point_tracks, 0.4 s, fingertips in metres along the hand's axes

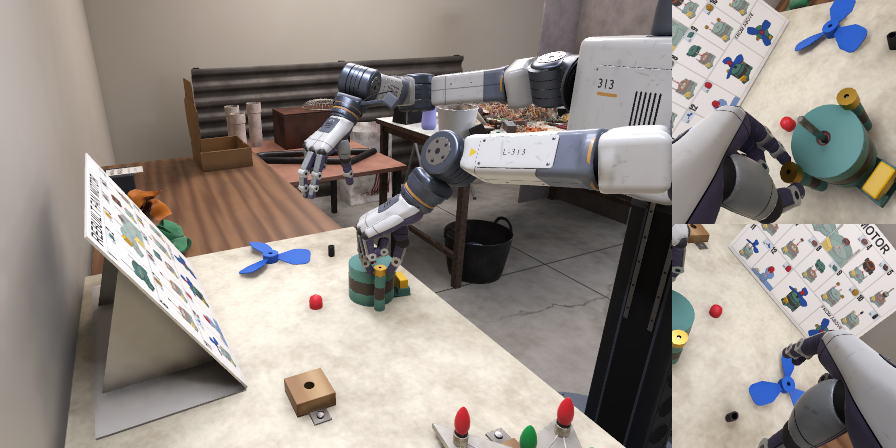R -12 -79 984, 2 93 37, -72 27 -64, 96, tips 15 -11 124, 23 104 125, 7 104 126, -10 40 66, -21 38 59. L 76 74 813, 2 93 38, 99 4 -16, 11, tips 16 -28 124, 15 -65 126, 7 -44 67, -10 -40 59, -21 -40 54. Base. Camera 462, -2 -92 -38
0: (327.7, 126.3, 0.939)
1: (348.8, 178.8, 1.021)
2: (307.7, 191.1, 0.946)
3 thumb: (0.015, -0.011, 0.124)
4 index: (0.023, 0.104, 0.125)
5 middle: (0.007, 0.104, 0.126)
6 ring: (-0.010, 0.040, 0.066)
7 little: (-0.021, 0.038, 0.059)
10: (380.5, 199.7, 0.768)
11: (388.5, 266.8, 0.810)
12: (370.2, 265.8, 0.815)
13 thumb: (0.016, -0.028, 0.124)
14 index: (0.015, -0.065, 0.126)
15 middle: (0.007, -0.044, 0.067)
16 ring: (-0.010, -0.040, 0.059)
17 little: (-0.021, -0.040, 0.054)
base: (0.000, 0.000, 0.000)

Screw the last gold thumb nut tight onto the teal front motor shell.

0: (327.8, 126.6, 0.939)
1: (348.9, 179.1, 1.020)
2: (307.8, 191.5, 0.946)
3 thumb: (0.015, -0.010, 0.123)
5 middle: (0.007, 0.105, 0.126)
10: (379.5, 200.2, 0.768)
11: (386.6, 264.1, 0.821)
12: (370.2, 269.1, 0.805)
13 thumb: (0.016, -0.027, 0.124)
14 index: (0.015, -0.068, 0.126)
15 middle: (0.007, -0.043, 0.071)
16 ring: (-0.009, -0.040, 0.060)
17 little: (-0.022, -0.040, 0.056)
